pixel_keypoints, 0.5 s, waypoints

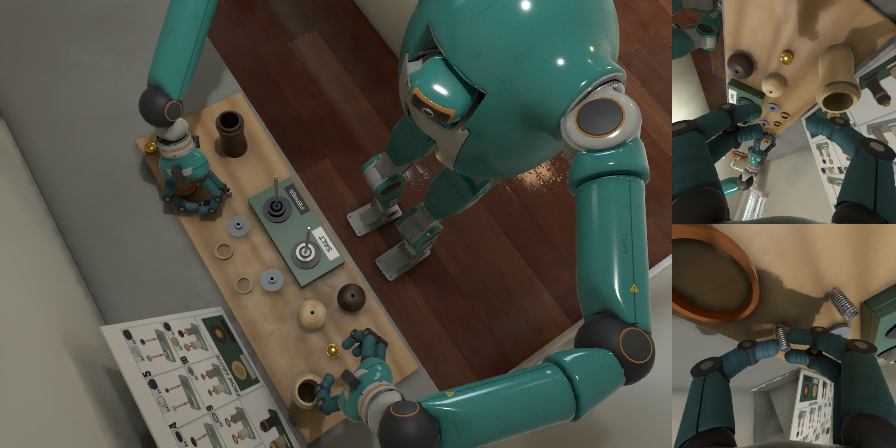R -268 -26 1032, 12 73 67, 99 -7 -10, 5, tips 0 -13 130, 12 10 131, -12 8 131. L 5 219 824, -34 -12 93, -61 78 -13, 43, tips 0 31 130, 12 -29 131, -12 -29 130. Base. Camera 1010, 9 -34 -94

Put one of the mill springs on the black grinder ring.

R347406500361479500371478500t500504498i500495497m500498498 L532750500489729500515677500t500500500i500500500m500500500
